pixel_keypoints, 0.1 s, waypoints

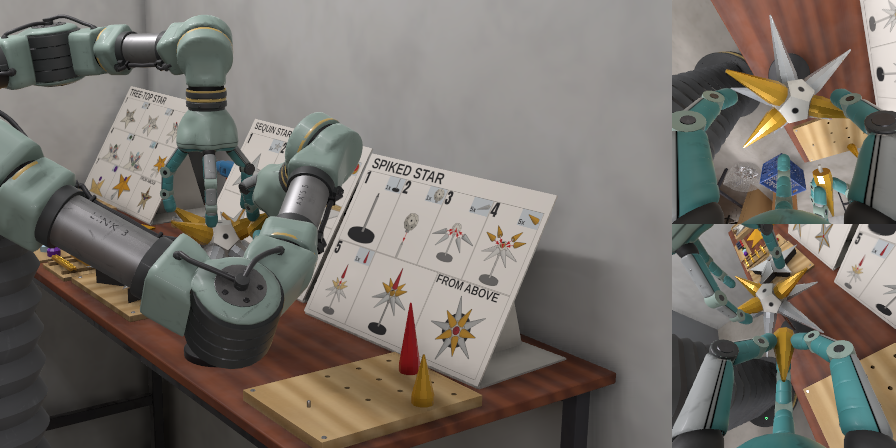R -101 0 1508, -37 37 85, 69 73 -2, 18, tips 0 -18 145, 15 9 145, -14 8 146. L -190 -25 1619, 0 97 25, 77 -16 61, 114, tips 0 65 146, 56 -32 146, -56 -33 146. Base. Camera 595, 0 -97 -25

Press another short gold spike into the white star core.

R434468527398486526413512529t500527484i470481476m532481474 L379341541417445540343463541t500500500i500499500m500500500 B500500500
